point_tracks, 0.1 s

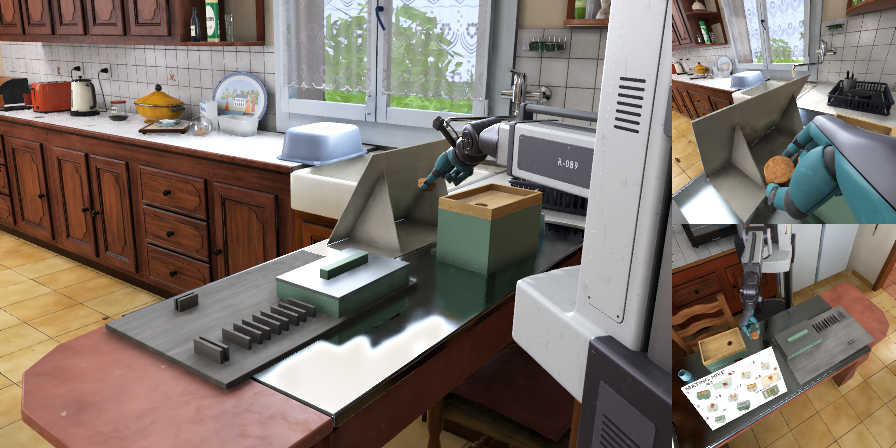R 212 -97 1483, -59 61 53, 42 -33 85, 14, tips 14 24 122, 14 73 123, 7 32 70, -8 29 64, -17 31 57. Base. Camera 550, 0 -96 -29
0: (463.8, 145.2, 1.420)
1: (425.4, 182.7, 1.469)
2: (429.8, 178.7, 1.498)
3: (0.014, 0.024, 0.122)
4: (0.014, 0.073, 0.123)
5: (0.007, 0.032, 0.070)
6: (-0.008, 0.029, 0.064)
7: (-0.017, 0.031, 0.057)
base: (0.000, 0.000, 0.000)

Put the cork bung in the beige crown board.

0: (483.8, 143.9, 1.446)
1: (447.2, 181.2, 1.499)
2: (449.5, 179.1, 1.516)
3: (0.017, 0.043, 0.116)
4: (0.017, 0.053, 0.120)
6: (-0.008, 0.029, 0.063)
